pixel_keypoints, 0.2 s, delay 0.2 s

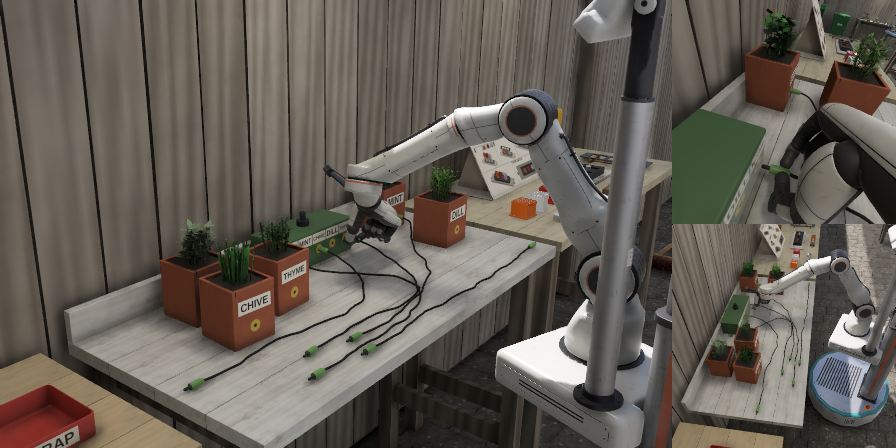R 57 50 1967, -32 77 55, 65 -24 72, 0, tips 25 51 154, 26 79 157, 10 64 90, -14 61 80, -31 59 73. Base. Camera 1573, 0 -95 -33

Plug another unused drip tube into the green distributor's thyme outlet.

R534473501516528501521524501t501505498i501496498m499500500r499501499l501500500 B500500500
